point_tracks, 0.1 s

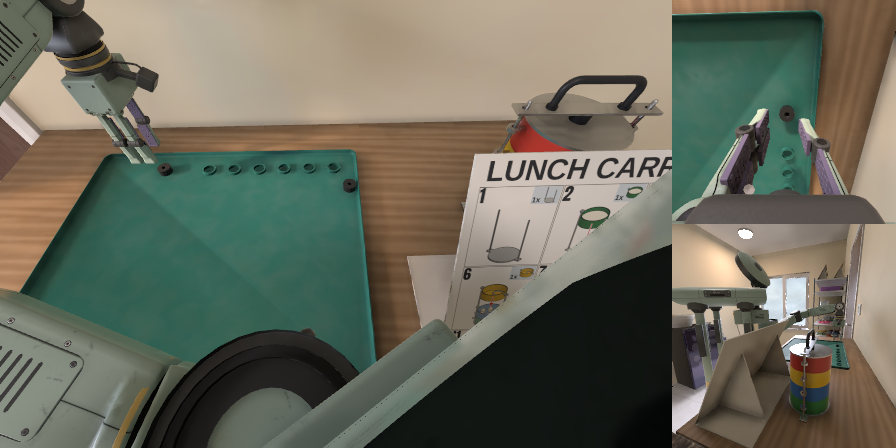R -358 -147 545, 1 58 81, 0 -81 58, 38. Base. Head -33 55. Camera 438, 0 -57 -82
0: (102.7, 82.6, 0.447)
1: (138.8, 155.2, 0.528)
2: (150.4, 134.9, 0.562)
base: (0.000, 0.000, 0.000)
head: (-0.576, 0.958)

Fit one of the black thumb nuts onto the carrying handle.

0: (105.4, 84.7, 0.451)
1: (140.8, 156.5, 0.532)
2: (152.3, 136.2, 0.566)
